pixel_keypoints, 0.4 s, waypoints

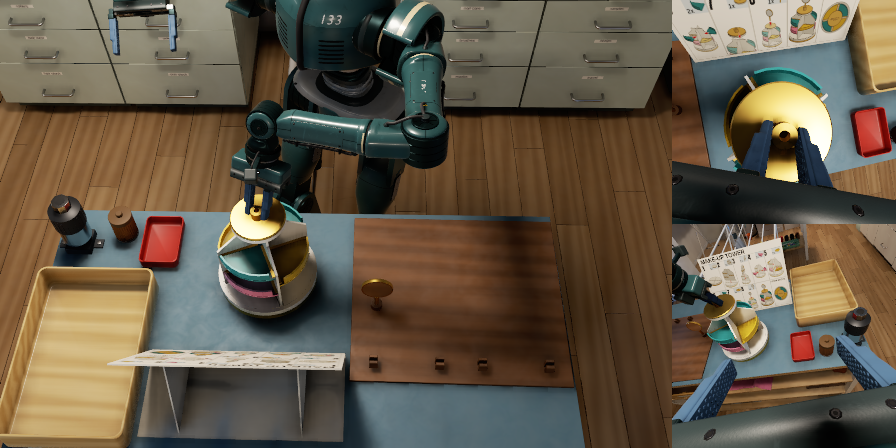R -407 -376 1630, 7 100 -1, -100 7 1, 110. L -161 -27 1563, -14 81 57, -91 -33 25, 25. Base. Camera 1527, -2 -57 -82

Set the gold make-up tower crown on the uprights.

R306153500 L427411509417482506427487510
